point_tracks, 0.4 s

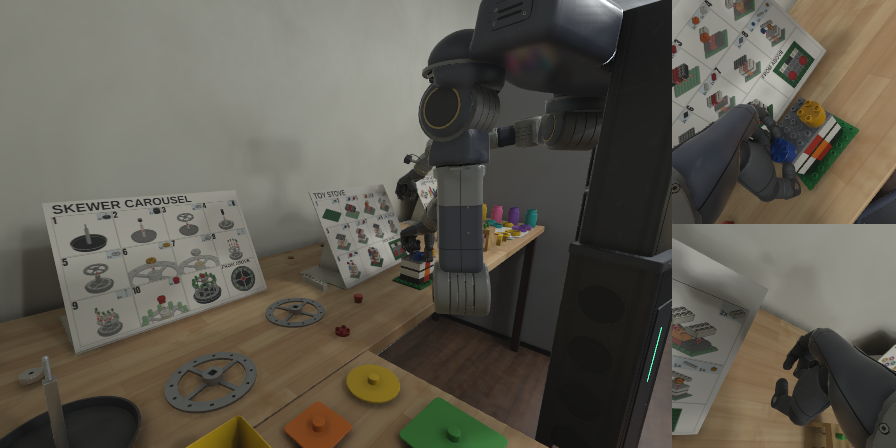R 278 -89 1274, -2 98 21, -53 -19 83, 5, tips 18 32 107, 18 62 108, 7 44 74, -10 40 66, -21 39 60. L 241 106 934, -4 97 23, 42 22 -88, 22, tips 17 -21 107, 18 -71 107, 6 -45 63, -10 -43 56, -22 -42 51. Base. Camera 373, 2 -98 -21
0: (406.4, 170.7, 1.249)
1: (406.5, 201.3, 1.264)
2: (402.0, 200.5, 1.285)
3: (0.018, 0.032, 0.107)
4: (0.018, 0.062, 0.108)
5: (0.007, 0.044, 0.074)
6: (-0.010, 0.040, 0.066)
7: (-0.021, 0.039, 0.060)
10: (420.8, 219.1, 0.907)
11: (421.3, 261.2, 0.916)
12: (412.2, 256.6, 0.953)
13: (0.017, -0.021, 0.107)
14: (0.018, -0.071, 0.107)
15: (0.006, -0.045, 0.063)
16: (-0.010, -0.043, 0.056)
17: (-0.022, -0.042, 0.051)
base: (0.000, 0.000, 0.000)

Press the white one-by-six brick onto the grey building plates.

0: (406.3, 170.7, 1.249)
1: (406.5, 201.4, 1.264)
2: (402.0, 200.5, 1.285)
4: (0.018, 0.061, 0.108)
10: (421.4, 215.0, 0.904)
11: (421.9, 257.2, 0.913)
12: (412.7, 252.8, 0.949)
13: (0.016, -0.021, 0.106)
14: (0.017, -0.072, 0.107)
15: (0.006, -0.043, 0.073)
16: (-0.010, -0.041, 0.062)
17: (-0.021, -0.039, 0.057)
